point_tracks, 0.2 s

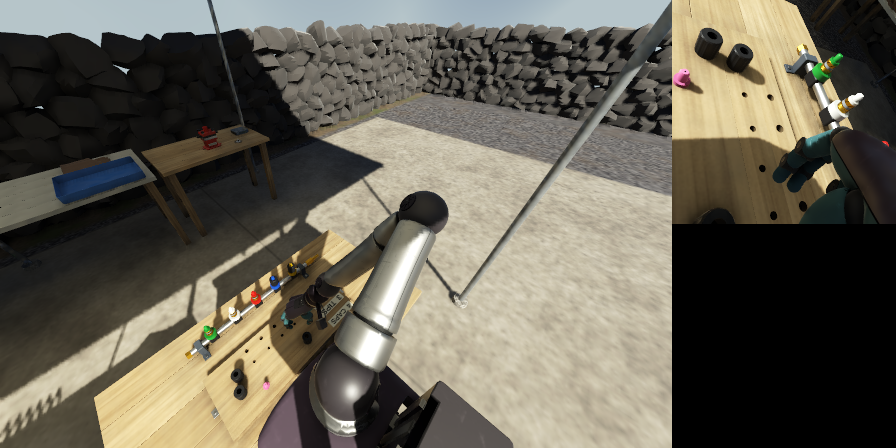R -130 352 798, 2 73 68, -99 8 -6, 48, tips 15 15 124, 24 78 126, 6 78 125, -10 40 66, -21 39 60. Base. Camera 887, 0 -74 -68
0: (293.6, 305.7, 0.716)
1: (308.2, 320.9, 0.800)
2: (288.9, 323.0, 0.796)
3: (0.015, 0.015, 0.124)
4: (0.024, 0.078, 0.126)
5: (0.006, 0.078, 0.125)
6: (-0.010, 0.040, 0.066)
7: (-0.021, 0.039, 0.060)
base: (0.000, 0.000, 0.000)

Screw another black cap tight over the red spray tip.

0: (299.0, 313.4, 0.713)
1: (311.3, 322.8, 0.810)
2: (295.1, 335.4, 0.779)
3: (0.015, 0.014, 0.124)
5: (0.007, 0.079, 0.126)
7: (-0.022, 0.040, 0.059)
base: (0.000, 0.000, -0.001)
